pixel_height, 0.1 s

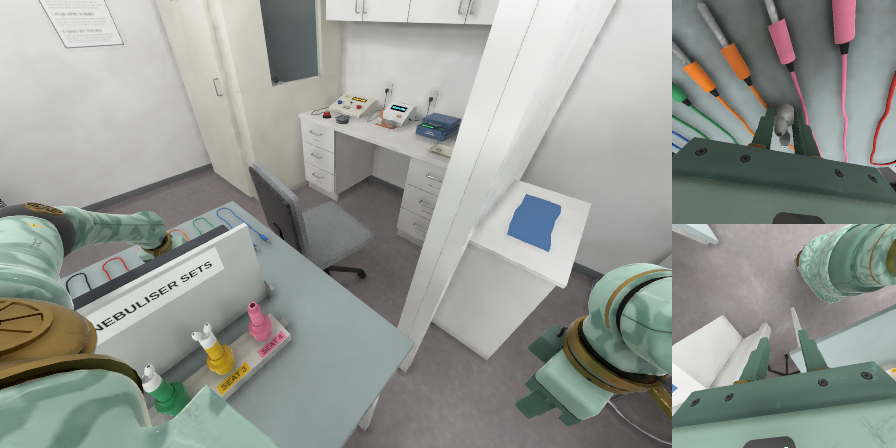R 277 404 113, 0 100 1, -86 0 -50, 40. L -496 616 530, -6 96 26, -97 0 -23, 25. Base. Head 30 40. Camera 635, 0 64 76, 100 0 0

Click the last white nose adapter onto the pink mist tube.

R537395230 L177259040499501500491 B500500500
